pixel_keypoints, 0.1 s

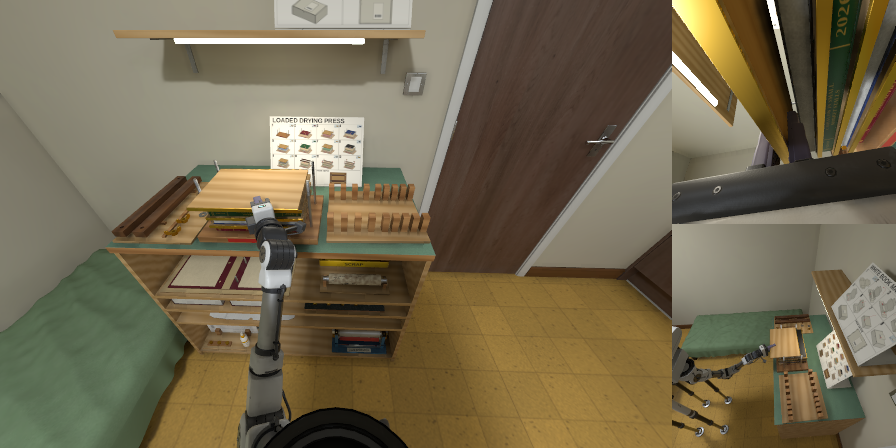R -224 -61 677, -42 -58 70, 0 77 64, 10. Base. Head 0 39. Camera 550, 0 -78 -63

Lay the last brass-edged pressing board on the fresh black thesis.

R431504499421462502422470493 B500500500
